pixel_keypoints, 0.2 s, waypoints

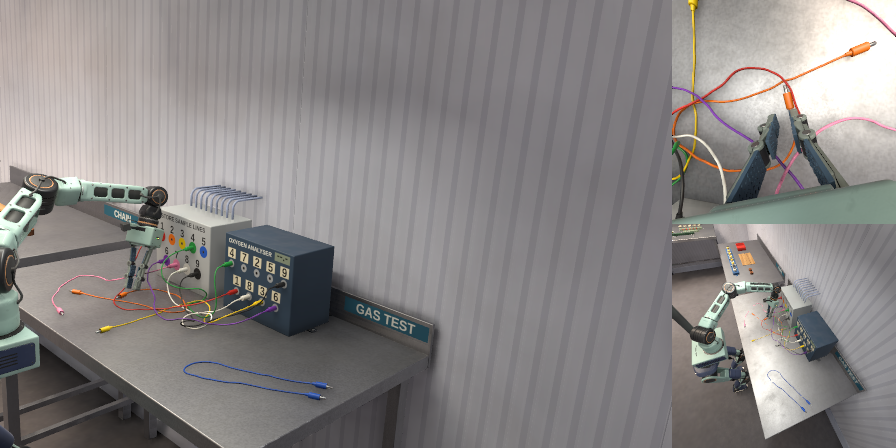R -636 185 1929, -21 97 -10, -93 -17 32, 20. Base. Camera 741, 8 -97 -24

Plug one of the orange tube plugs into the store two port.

R305532501301590501291586501 B500500500
